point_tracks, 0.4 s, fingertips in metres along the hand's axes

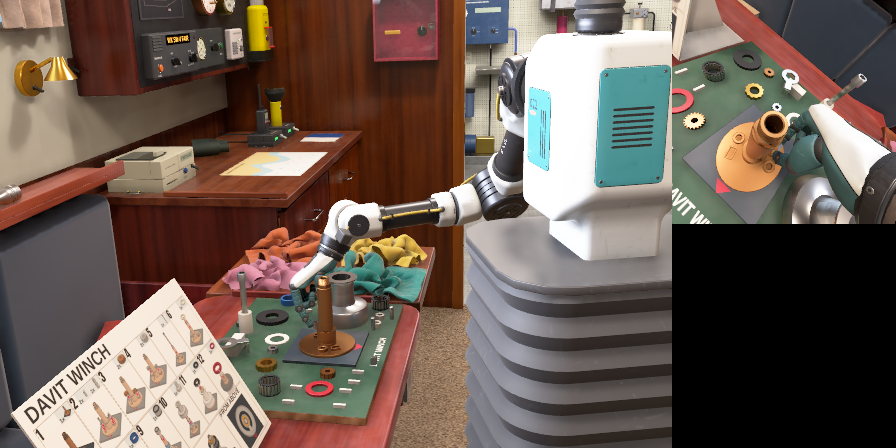R -44 199 1486, 17 98 7, -98 17 -3, 4, tips 15 32 125, 16 58 126, 7 44 68, -10 41 61, -22 40 55. Base. Camera 677, -4 -96 -28
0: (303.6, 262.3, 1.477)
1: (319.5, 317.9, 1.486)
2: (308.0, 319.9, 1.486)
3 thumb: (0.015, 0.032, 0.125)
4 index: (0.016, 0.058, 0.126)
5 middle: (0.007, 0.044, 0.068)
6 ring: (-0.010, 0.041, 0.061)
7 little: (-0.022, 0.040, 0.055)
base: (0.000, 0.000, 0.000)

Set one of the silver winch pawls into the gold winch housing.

0: (303.6, 265.0, 1.479)
1: (319.0, 320.7, 1.487)
2: (309.5, 322.5, 1.486)
3 thumb: (0.015, 0.036, 0.124)
4 index: (0.017, 0.053, 0.125)
5 middle: (0.006, 0.044, 0.068)
6 ring: (-0.010, 0.040, 0.061)
7 little: (-0.021, 0.040, 0.055)
